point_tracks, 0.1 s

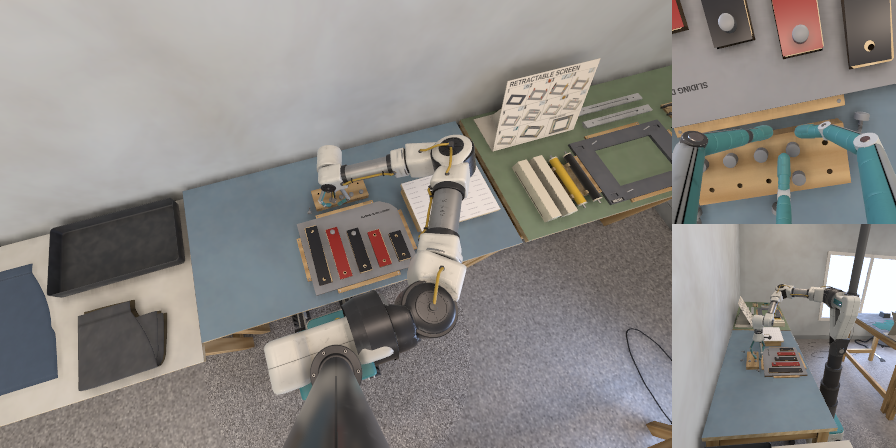R -7 -92 1189, 5 38 93, -91 -38 20, 30, tips 0 -21 199, 18 11 200, -19 11 199. Base. Camera 1133, 0 -36 -93
0: (331.5, 185.9, 1.078)
1: (338.8, 202.6, 1.184)
2: (327.7, 198.2, 1.194)
3: (0.000, -0.021, 0.199)
4: (0.018, 0.011, 0.200)
5: (-0.019, 0.011, 0.199)
base: (0.000, 0.000, 0.000)

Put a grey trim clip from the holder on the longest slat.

0: (329.7, 181.6, 1.084)
1: (335.8, 198.5, 1.192)
2: (325.0, 193.4, 1.201)
4: (0.019, 0.011, 0.200)
5: (-0.018, 0.011, 0.199)
